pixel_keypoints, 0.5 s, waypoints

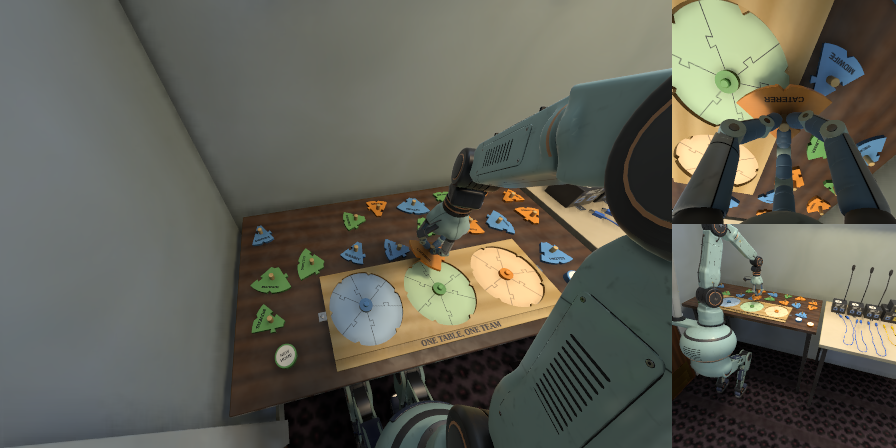R 263 62 609, -1 65 76, -3 -76 65, 7, tips 0 -11 146, 10 6 146, -10 6 146. Base. Head -13 50. Camera 1367, 0 -65 -76

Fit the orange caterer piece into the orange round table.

R678504459649551471649543461t500514493i482489488m519491487
